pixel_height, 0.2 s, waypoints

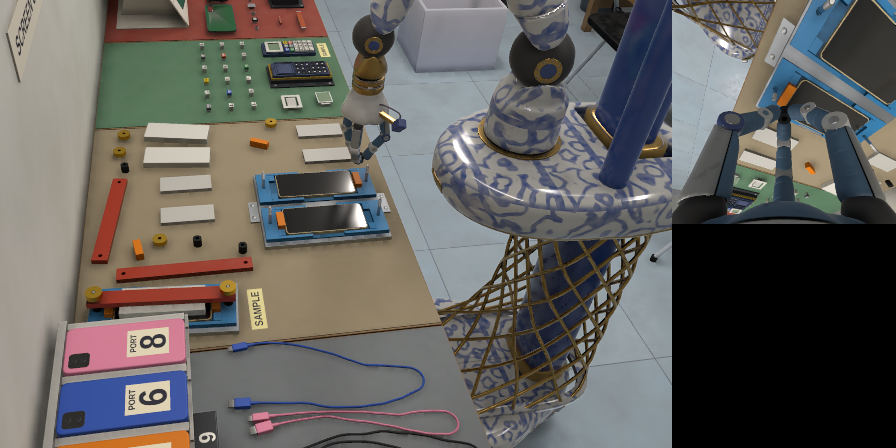R 102 807 1133, 0 100 0, -98 0 -19, 10, tips 0 -13 146, 12 7 146, -11 6 146. Base. Camera 892, 4 66 75, 100 -7 0

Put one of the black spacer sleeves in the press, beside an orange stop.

R359153085500500500490t500510495i488492492m511493493 B488502500
